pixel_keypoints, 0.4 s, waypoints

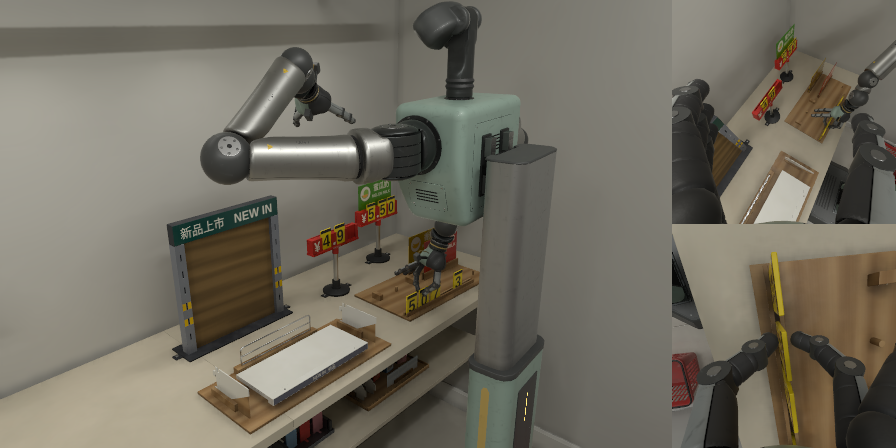R 287 218 1832, -30 92 24, -64 -38 67, 11, tips 0 -14 145, 23 103 129, 0 14 147, -23 103 129. L -33 -287 1477, 23 22 95, 96 13 -26, 126, tips 0 76 145, 23 -74 147, 0 -74 147, -23 -74 147. Base. Camera 898, -2 -94 -33

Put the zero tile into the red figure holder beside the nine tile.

R597548500587599502582595499t500507500i500500500m500493500r500500500 L475311500513343500462337500 B500500500
